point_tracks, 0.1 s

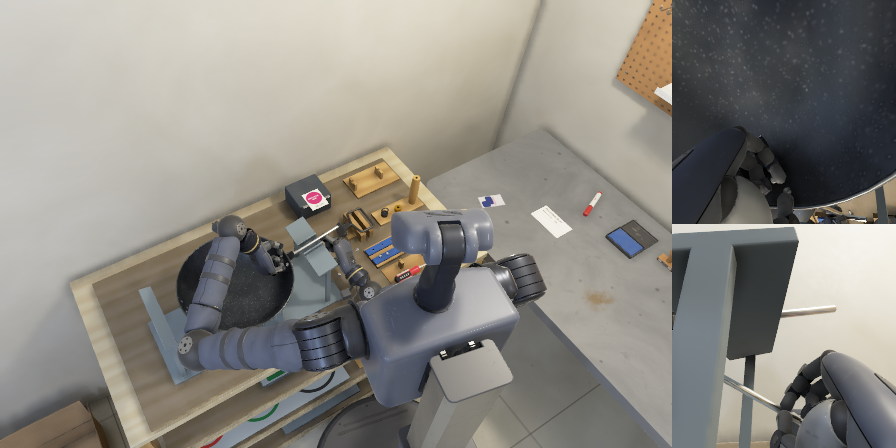R -61 66 1692, -83 -20 52, 7 -96 -26, 0, tips 18 40 106, 19 55 108, 7 45 63, -11 43 56, -22 42 51. L -150 92 1581, 68 -10 72, 8 -97 -21, 3, tips 17 -34 106, 18 -60 108, 7 -43 74, -10 -40 66, -21 -39 60. Base. Camera 1478, 2 -62 -78
0: (348.3, 253.7, 1.630)
1: (314.8, 247.9, 1.695)
2: (315.1, 241.7, 1.690)
3: (0.018, 0.040, 0.106)
4: (0.019, 0.055, 0.108)
5: (0.007, 0.045, 0.063)
6: (-0.011, 0.043, 0.056)
7: (-0.022, 0.042, 0.051)
10: (248.7, 261.8, 1.494)
11: (282.5, 251.4, 1.578)
12: (282.1, 259.2, 1.583)
13: (0.017, -0.034, 0.106)
14: (0.018, -0.060, 0.108)
15: (0.007, -0.043, 0.074)
16: (-0.010, -0.040, 0.066)
17: (-0.021, -0.039, 0.060)
base: (0.000, 0.000, 0.000)

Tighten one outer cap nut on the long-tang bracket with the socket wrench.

0: (348.3, 253.6, 1.630)
1: (314.8, 247.9, 1.695)
2: (315.2, 241.6, 1.690)
3: (0.022, 0.065, 0.087)
4: (0.028, 0.025, 0.076)
6: (-0.010, 0.043, 0.056)
10: (249.0, 261.6, 1.495)
11: (282.8, 251.8, 1.579)
12: (282.4, 258.6, 1.584)
13: (0.017, -0.038, 0.106)
14: (0.018, -0.055, 0.108)
16: (-0.010, -0.040, 0.065)
